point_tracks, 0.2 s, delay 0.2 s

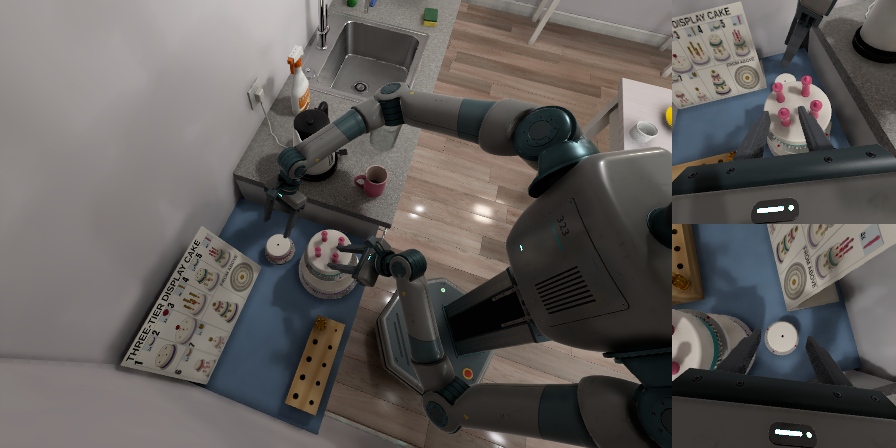R -195 6 1091, -30 68 67, -77 -59 26, 80. L 3 101 992, -66 0 75, 44 -81 39, 50. Base. Camera 1196, 2 -42 -91
0: (283.0, 198.4, 1.010)
1: (287.2, 233.8, 1.078)
2: (265.3, 216.0, 1.104)
10: (365.1, 259.8, 0.902)
11: (341.0, 246.6, 1.006)
12: (330.8, 266.5, 0.978)
base: (0.000, 0.000, 0.000)

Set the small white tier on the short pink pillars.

0: (284.4, 204.9, 1.047)
1: (291.9, 241.3, 1.111)
2: (264.4, 218.8, 1.145)
10: (372.8, 267.6, 0.857)
11: (344.9, 255.2, 0.958)
12: (336.5, 277.3, 0.930)
